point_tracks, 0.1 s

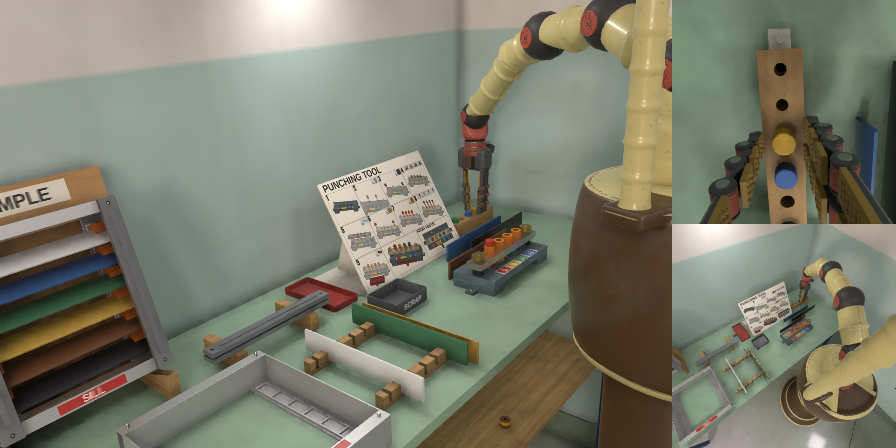R 430 -59 1887, 7 95 32, 72 18 -67, 36. Base. Camera 1483, -7 -94 -33
0: (473.8, 166.4, 1.849)
1: (465.7, 202.7, 1.906)
2: (481.4, 205.5, 1.868)
base: (0.000, 0.000, 0.000)

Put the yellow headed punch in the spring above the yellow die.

0: (473.8, 166.3, 1.848)
1: (470.7, 203.5, 1.893)
2: (476.4, 204.5, 1.880)
